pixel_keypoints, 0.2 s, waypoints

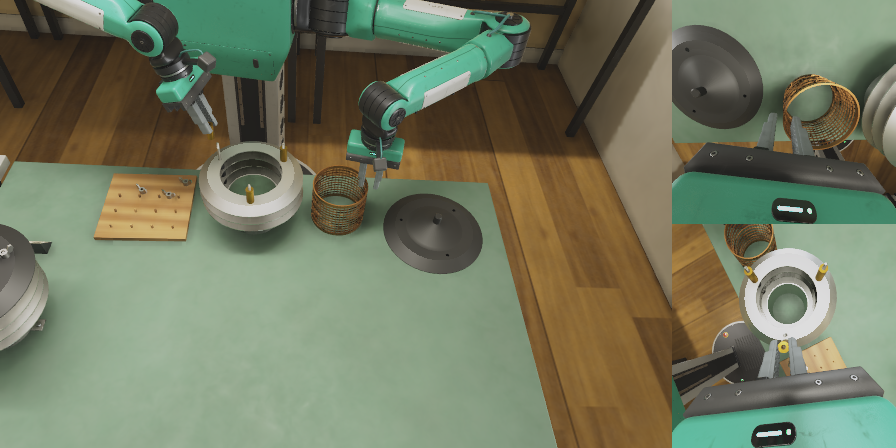R -262 -204 1031, 29 66 69, -28 75 -60, 14. L 73 -94 1108, -7 61 79, -98 -20 6, 22. Camera 945, 8 -61 -79

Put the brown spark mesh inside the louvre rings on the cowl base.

R347279503378350499374359507 L538379506
